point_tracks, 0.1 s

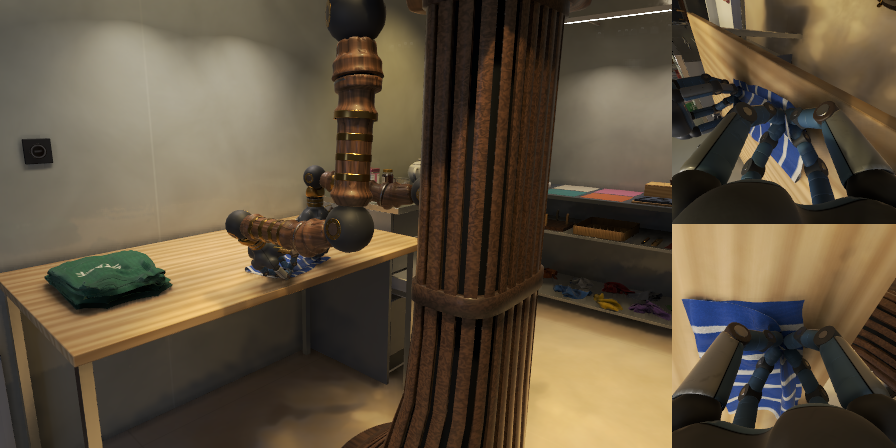R -74 110 1724, 0 98 22, 24 21 -95, 12, tips 0 -16 174, 12 1 172, -2 15 173, -14 -2 173. L -161 146 1545, 38 51 77, 36 68 -63, 1, tips 0 13 175, 10 2 173, 0 -7 172, -11 4 174. Base. Camera 1319, 0 -98 -22
0: (314.4, 221.1, 1.697)
1: (313.8, 252.2, 1.739)
2: (315.6, 254.6, 1.709)
3: (0.000, -0.016, 0.174)
4: (0.012, 0.001, 0.172)
5: (-0.002, 0.015, 0.173)
6: (-0.014, -0.002, 0.173)
10: (267.6, 250.6, 1.452)
11: (286.6, 270.2, 1.538)
12: (284.7, 265.5, 1.551)
13: (0.000, 0.013, 0.175)
14: (0.010, 0.002, 0.173)
15: (0.000, -0.007, 0.172)
16: (-0.011, 0.004, 0.174)
base: (0.000, 0.000, 0.000)

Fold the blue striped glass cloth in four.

0: (314.6, 221.6, 1.700)
1: (314.4, 253.0, 1.736)
2: (315.5, 254.5, 1.717)
3: (0.000, 0.005, 0.159)
4: (-0.017, 0.000, 0.150)
5: (0.000, -0.015, 0.151)
6: (0.016, 0.000, 0.151)
10: (267.3, 250.7, 1.451)
11: (286.3, 270.3, 1.537)
12: (284.5, 265.8, 1.550)
13: (0.000, -0.010, 0.158)
14: (-0.021, 0.000, 0.148)
15: (0.000, 0.022, 0.148)
16: (0.022, 0.000, 0.147)
